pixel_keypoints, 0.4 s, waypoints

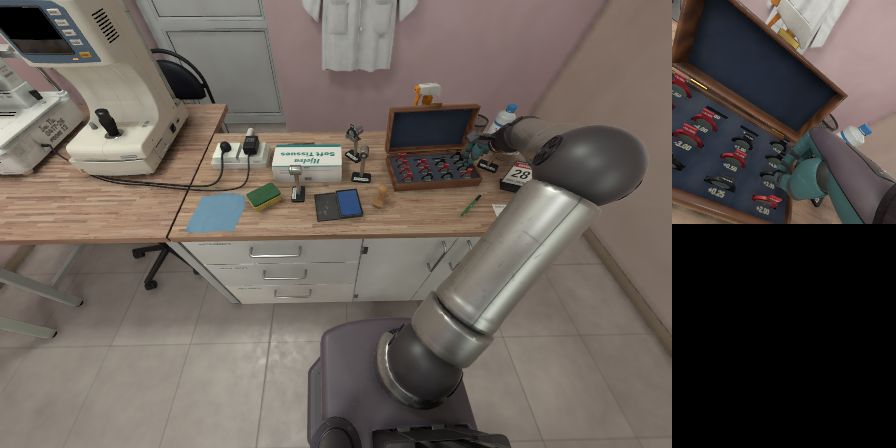R 441 -211 818, 0 51 86, 3 -86 51, 0, tips 15 40 124, 16 53 126, 6 44 71, -10 40 63, -21 39 57. Base. Head -3 54. Camera 606, 0 -58 -81

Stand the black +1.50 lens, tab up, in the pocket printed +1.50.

R647331458629386460626376467t501507498i501494498m500500496r500500496l500501497 B500500500
